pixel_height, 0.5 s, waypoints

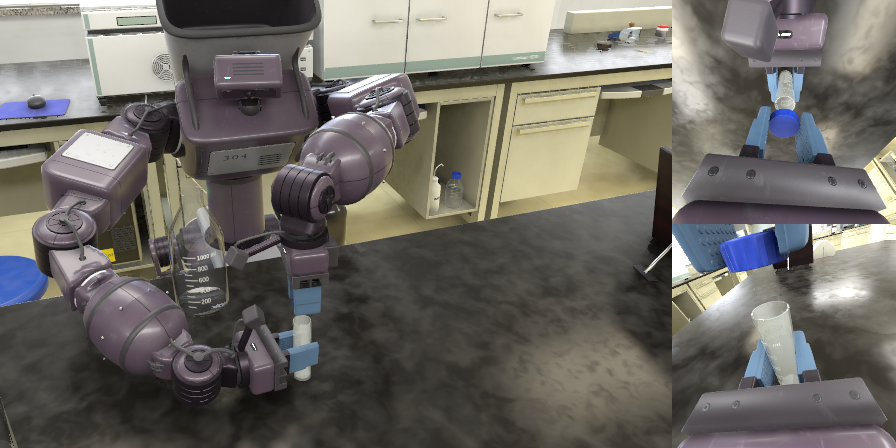R -37 627 733, 90 5 44, 44 1 -90, 25. L -39 528 730, 0 100 -1, -25 1 97, 34. Camera 683, 1 48 88, 100 -2 0

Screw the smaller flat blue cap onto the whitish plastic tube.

R305347055500500500475 L300310131500500500491
